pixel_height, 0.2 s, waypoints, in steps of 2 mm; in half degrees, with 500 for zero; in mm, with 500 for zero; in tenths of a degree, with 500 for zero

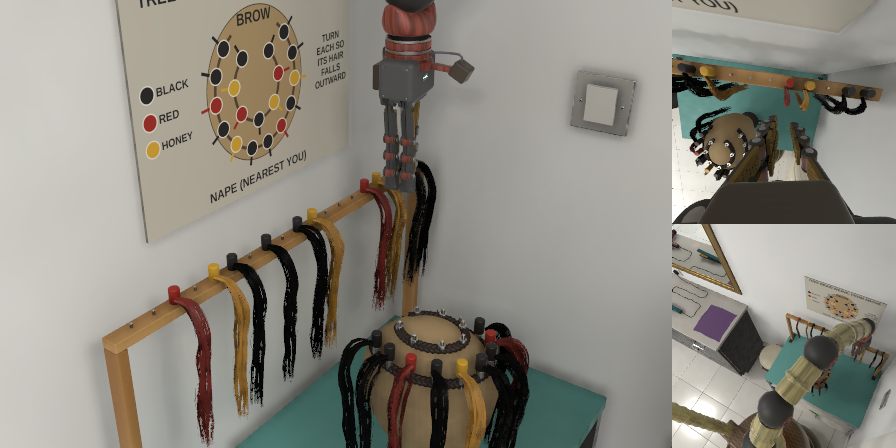R 101 446 1049, 1 100 -1, 44 0 90, 20. Base. Camera 1543, 0 45 89, 100 0 0

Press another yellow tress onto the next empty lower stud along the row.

R387159551501516501500 B500500500
